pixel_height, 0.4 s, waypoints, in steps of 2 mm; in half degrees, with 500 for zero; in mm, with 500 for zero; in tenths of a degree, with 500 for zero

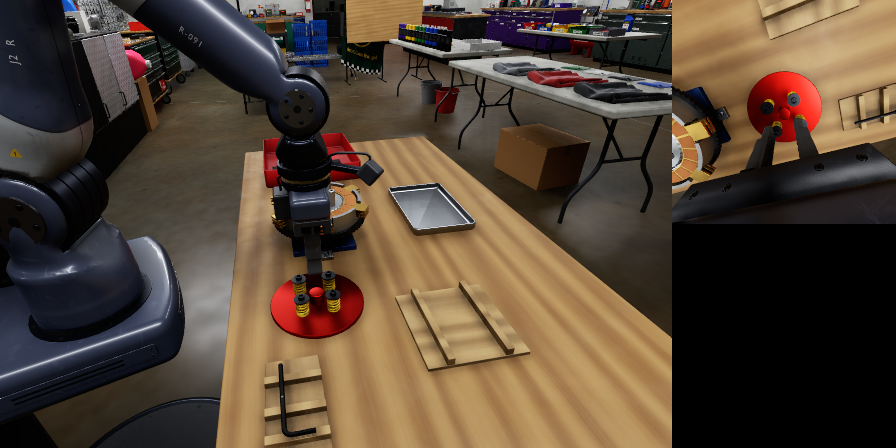R -45 322 451, 1 100 0, 15 0 -99, 29. Base. Camera 1228, -2 51 86, 100 4 0

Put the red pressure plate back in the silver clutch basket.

R316292420500497500500 B500500500
